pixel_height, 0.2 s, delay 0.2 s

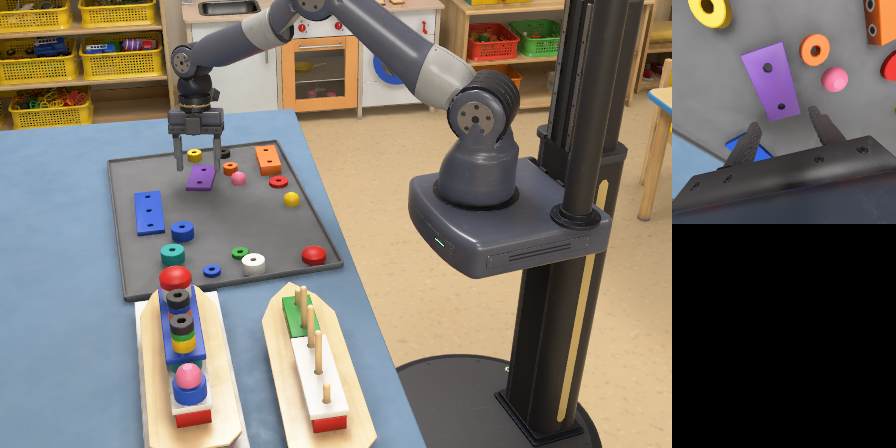R -294 807 1605, 0 98 -17, 100 0 -1, 68. Base. Camera 865, 0 51 86, 100 0 0

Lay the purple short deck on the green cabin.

R198177025 B500500500
